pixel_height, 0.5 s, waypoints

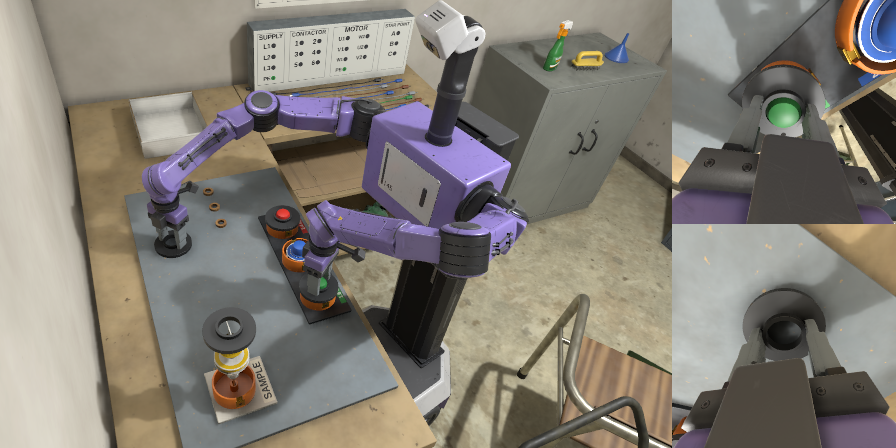R -355 1042 1010, 0 100 0, -89 0 45, 50. L 49 998 850, 0 100 0, 44 0 90, 50. Base. Camera 1078, 6 68 73, 100 -9 0

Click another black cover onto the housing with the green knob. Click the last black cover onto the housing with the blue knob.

R171238036500500500490 L318284068500500500490 B500500500
